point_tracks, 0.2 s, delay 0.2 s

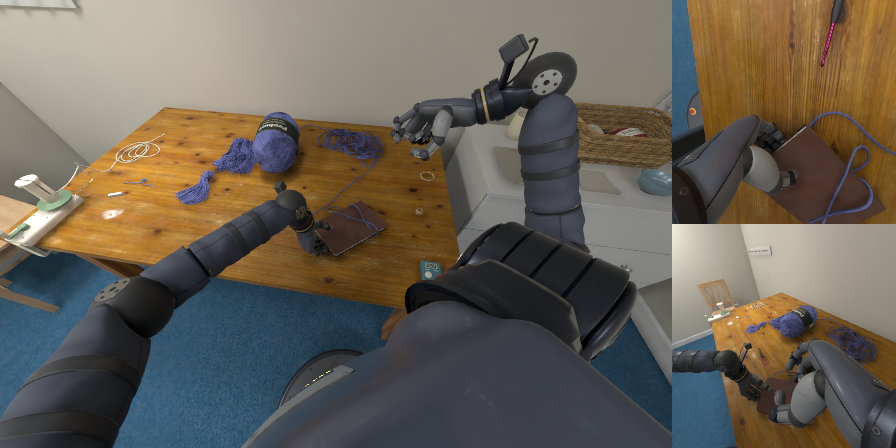R 135 -149 455, -59 72 38, -51 -69 51, 20, tips 17 22 107, 17 71 108, 6 44 74, -10 40 66, -21 39 59. L -34 33 704, 68 5 73, 53 -72 -45, 34, tips 15 -22 125, 21 -71 126, 4 -71 126, -12 -72 122, -27 -73 109. Head -35 53. Camera 619, 0 -60 -80
0: (447.3, 94.5, 0.410)
1: (408.0, 154.7, 0.445)
2: (395.0, 144.5, 0.466)
3: (0.017, 0.022, 0.107)
4: (0.017, 0.071, 0.108)
5: (0.006, 0.044, 0.074)
6: (-0.010, 0.040, 0.066)
7: (-0.021, 0.039, 0.059)
10: (293.2, 232.8, 0.616)
11: (328.7, 227.3, 0.692)
12: (319.9, 239.3, 0.716)
13: (0.015, -0.022, 0.125)
14: (0.021, -0.071, 0.126)
15: (0.004, -0.071, 0.126)
16: (-0.012, -0.072, 0.122)
17: (-0.027, -0.073, 0.109)
head: (-0.619, 0.929)

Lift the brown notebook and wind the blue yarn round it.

0: (447.1, 94.4, 0.410)
1: (407.9, 154.7, 0.445)
2: (394.8, 144.4, 0.465)
5: (0.007, 0.044, 0.074)
6: (-0.010, 0.040, 0.065)
10: (282.1, 234.6, 0.595)
11: (319.9, 228.7, 0.672)
12: (311.1, 241.0, 0.696)
14: (0.020, -0.071, 0.126)
15: (0.004, -0.072, 0.125)
17: (-0.027, -0.074, 0.109)
head: (-0.618, 0.928)
